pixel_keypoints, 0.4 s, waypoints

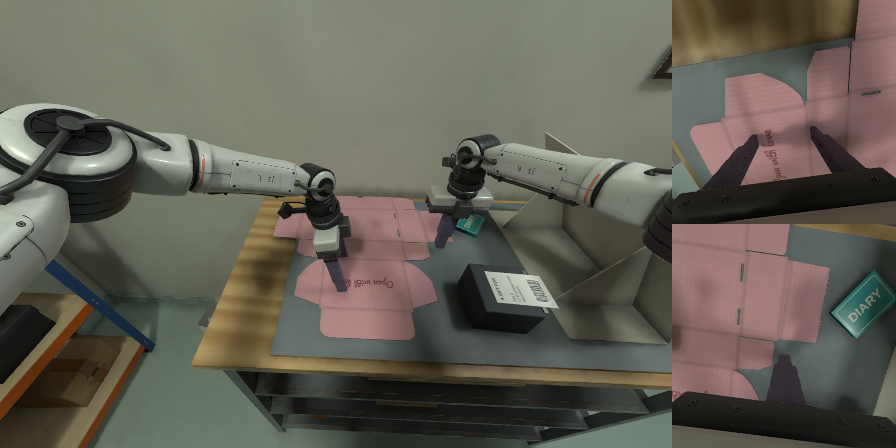R 280 49 656, 0 74 67, 100 4 -4, 0. L 16 113 614, 21 73 65, 5 -67 74, 95. Base. Head 0 42. Camera 520, 0 -74 -67

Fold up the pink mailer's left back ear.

R613484526595534523603534523 L494524520506544520504603514 B500500500 E498498
